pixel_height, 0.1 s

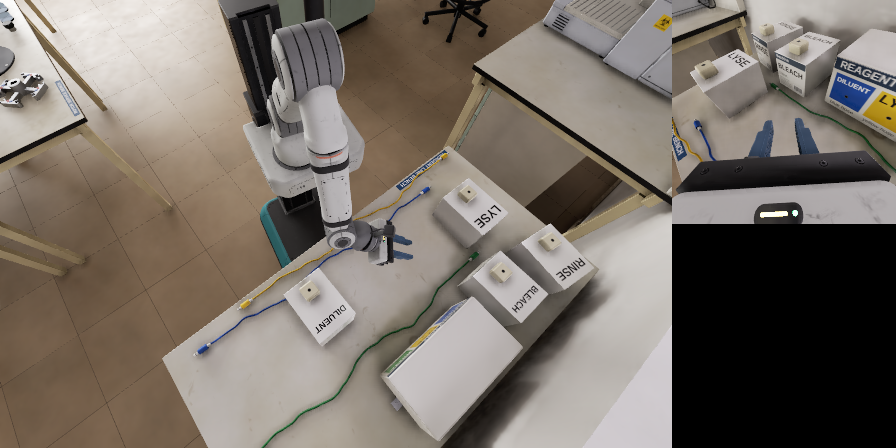R 193 778 283, 83 55 -1, -4 3 -100, 31. Base. Camera 927, 0 91 42, 100 0 0

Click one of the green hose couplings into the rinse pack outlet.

R424251131498492499500
